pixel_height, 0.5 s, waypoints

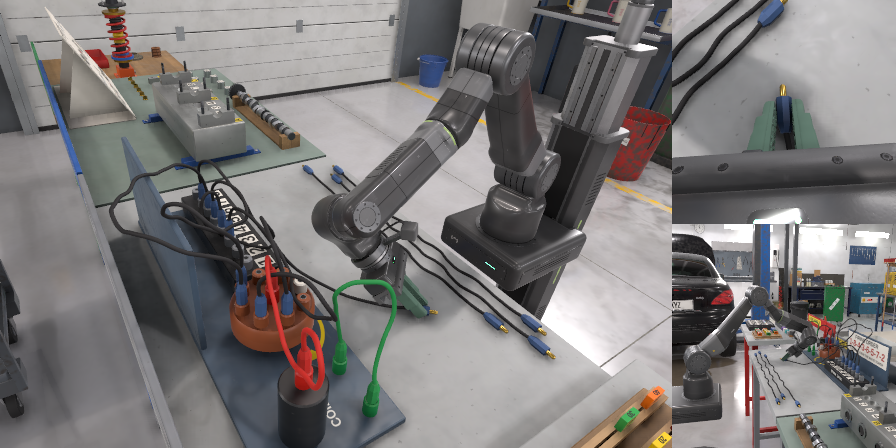R 186 573 587, 69 70 -16, -22 0 -98, 15. Base. Camera 590, 4 57 82, 100 -6 0

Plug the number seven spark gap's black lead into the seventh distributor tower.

R416292043503495513485 B500500500
